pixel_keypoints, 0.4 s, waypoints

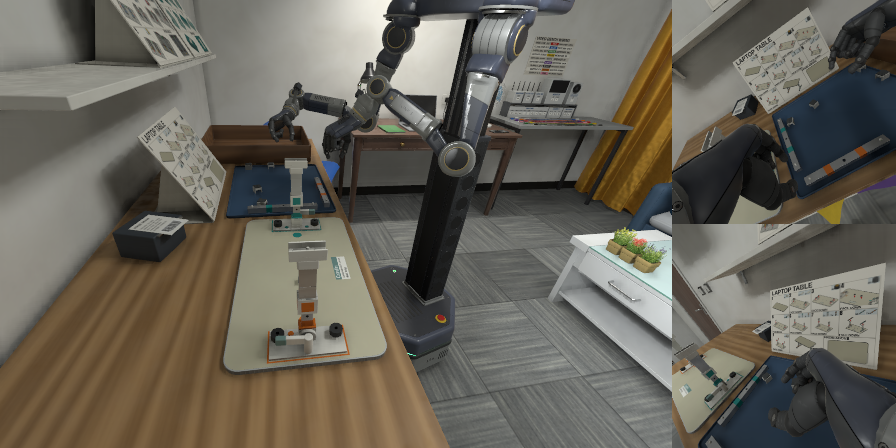R -195 -320 1144, 31 89 -33, -90 17 -40, 24, tips 15 19 124, 15 74 126, 6 43 74, -10 40 66, -21 39 59. L -4 -226 999, -9 80 59, 97 -6 23, 16, tips 15 -25 124, 15 -68 126, 6 -43 75, -10 -40 66, -22 -39 59. Base. Camera 1298, 5 -86 -51

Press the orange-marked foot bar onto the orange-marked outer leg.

R439334500452371498443372502t500500500i500500500m500500500r500500500l500500500 L488390616490438597483438600t500500500i500500499m500500500r500500500l500500500
